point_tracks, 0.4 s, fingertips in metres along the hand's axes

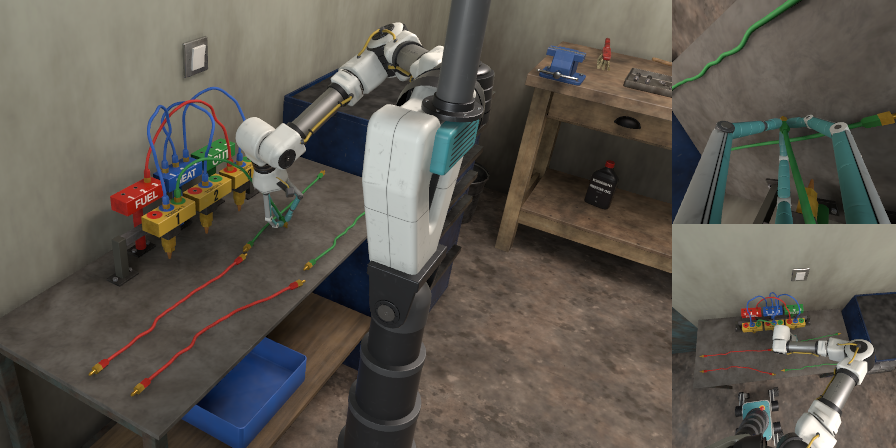R -137 -12 1689, 13 61 78, -97 23 -2, 8, tips 0 -9 198, 9 6 198, -10 6 198. Base. Camera 929, 8 -84 -53
0: (272.3, 187.6, 1.596)
1: (287.1, 216.9, 1.690)
2: (276.4, 219.5, 1.689)
3 thumb: (0.000, -0.009, 0.198)
4 index: (0.009, 0.006, 0.198)
5 middle: (-0.010, 0.006, 0.198)
base: (0.000, 0.000, 0.000)

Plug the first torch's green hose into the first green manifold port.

0: (269.9, 166.5, 1.560)
1: (285.4, 198.2, 1.653)
2: (270.6, 202.6, 1.648)
3 thumb: (0.000, 0.009, 0.191)
4 index: (-0.017, -0.009, 0.185)
5 middle: (0.016, -0.009, 0.185)
